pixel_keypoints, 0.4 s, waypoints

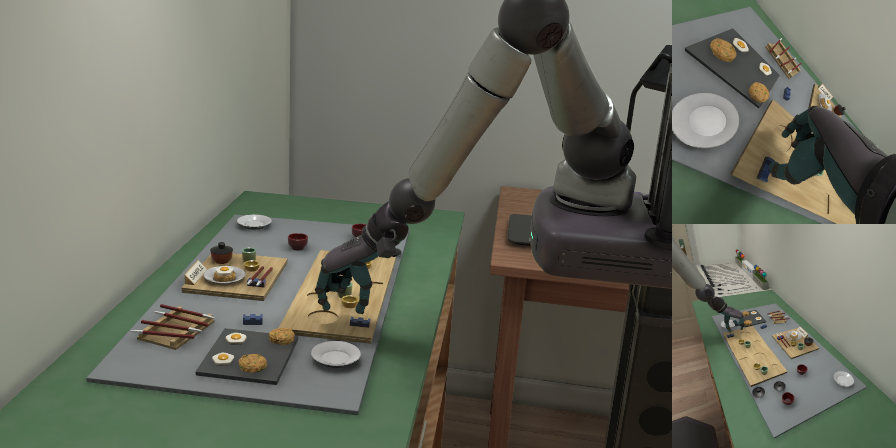R 12 144 1458, 0 89 45, -98 -8 18, 28, tips 15 17 125, 15 77 126, 6 44 74, -10 40 66, -21 40 59. Base. Camera 689, 3 -94 -34

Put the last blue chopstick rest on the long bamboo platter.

R422517517434610512411610504t499500500i500500500m500500499r500500500l500499501 B500500500
